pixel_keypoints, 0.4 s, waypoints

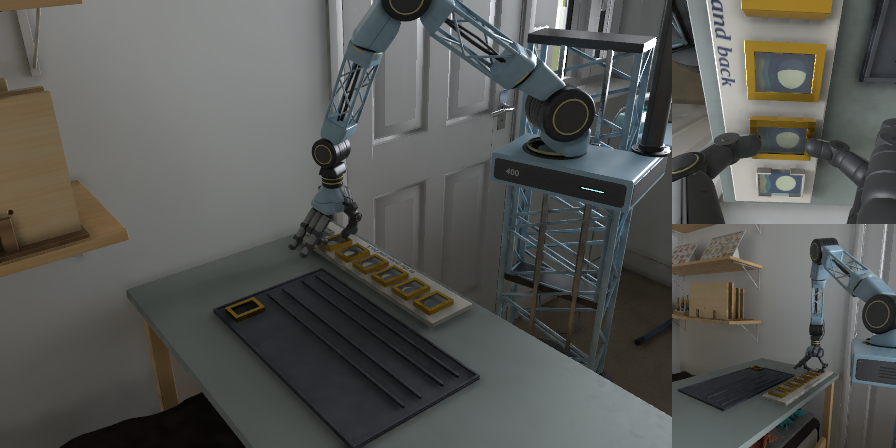R -4 48 1857, 3 90 44, -82 28 -50, 51, tips 0 -39 155, 30 123 159, 0 36 157, -30 122 159. Base. Camera 882, -3 -90 -43

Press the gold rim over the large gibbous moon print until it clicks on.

R497476504507527503489536505t500501508i500502499m500501510r500503498 B500500500
